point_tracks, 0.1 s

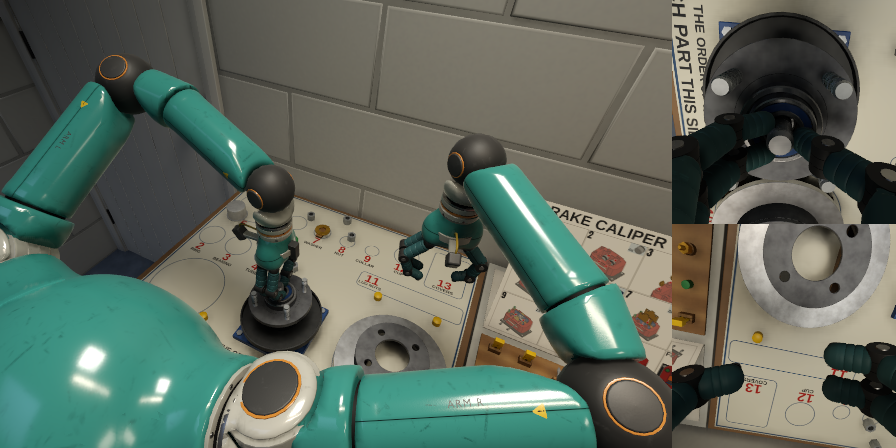R 173 92 644, -5 74 67, -98 -16 10, 47, tips 0 -33 129, 12 31 130, -12 31 130. L -107 119 715, -4 73 68, 42 -60 68, 10, tips 0 14 144, 12 -14 144, -12 -13 145. Base. Camera 710, 5 -74 -67
0: (452.7, 224.7, 0.564)
1: (454.1, 279.1, 0.641)
2: (415.3, 272.5, 0.648)
3: (0.000, -0.033, 0.129)
4: (0.012, 0.031, 0.130)
5: (-0.012, 0.031, 0.130)
10: (275.1, 241.1, 0.634)
11: (283.4, 279.1, 0.725)
12: (275.3, 290.2, 0.705)
13: (0.000, 0.014, 0.144)
14: (0.012, -0.014, 0.144)
15: (-0.012, -0.013, 0.145)
base: (0.000, 0.000, 0.000)

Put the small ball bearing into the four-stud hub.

0: (453.2, 224.7, 0.566)
1: (454.6, 279.1, 0.642)
2: (415.7, 272.5, 0.649)
5: (-0.012, 0.030, 0.130)
10: (276.3, 249.3, 0.648)
11: (284.4, 285.0, 0.741)
12: (275.4, 297.5, 0.717)
13: (0.000, 0.015, 0.145)
14: (0.012, -0.016, 0.147)
15: (-0.012, -0.016, 0.147)
